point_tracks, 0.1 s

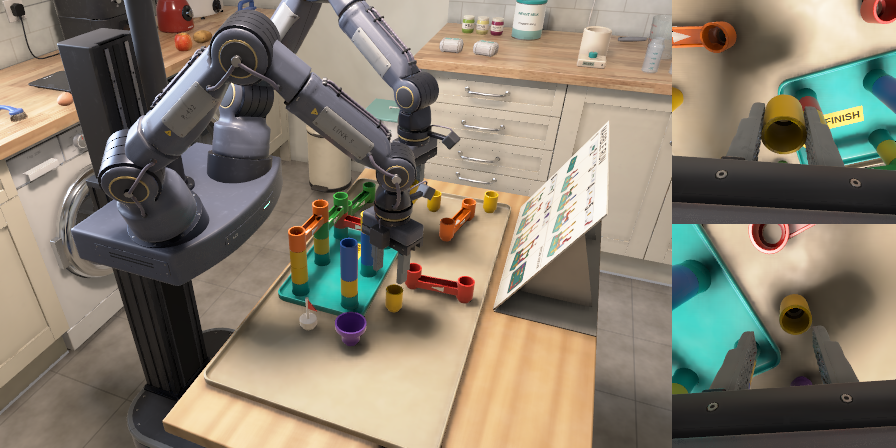R 104 89 1073, 1 84 55, 70 38 -60, 49. L 164 -73 1214, 2 84 55, -70 41 -59, 33. Base. Camera 761, -2 -84 -55
0: (391.7, 216.7, 1.007)
1: (375.5, 261.4, 1.094)
2: (402.6, 276.9, 1.052)
10: (412.7, 139.5, 1.149)
11: (402.3, 194.4, 1.199)
12: (417.2, 185.4, 1.230)
base: (0.000, 0.000, 0.000)

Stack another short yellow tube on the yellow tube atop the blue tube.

0: (395.6, 225.9, 1.012)
1: (379.8, 269.7, 1.098)
2: (406.6, 285.6, 1.056)
10: (393.1, 134.3, 1.140)
11: (388.0, 186.9, 1.200)
12: (393.9, 183.6, 1.212)
